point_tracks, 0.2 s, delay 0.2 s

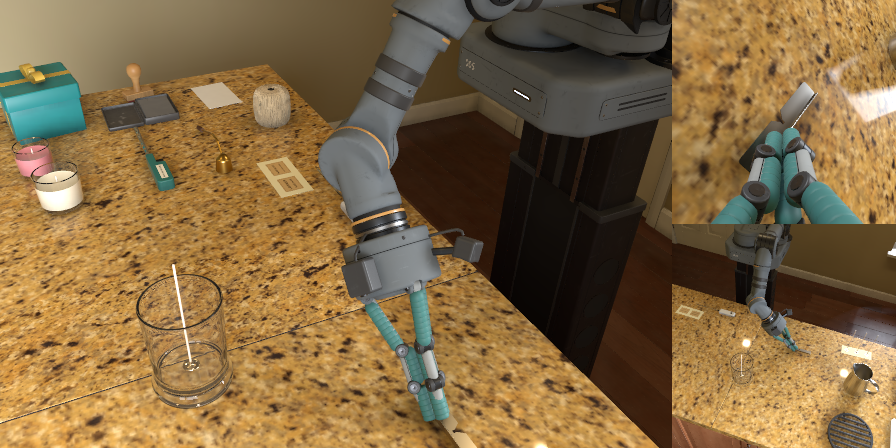R 111 204 723, 29 95 -8, 32 -17 -93, 2. Camera 598, 0 -82 -57
0: (403.1, 302.5, 0.732)
1: (430.6, 406.0, 0.733)
2: (439.9, 407.8, 0.713)

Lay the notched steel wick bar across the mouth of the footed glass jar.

0: (405.2, 281.6, 0.716)
1: (433.7, 387.6, 0.716)
2: (442.4, 388.7, 0.697)
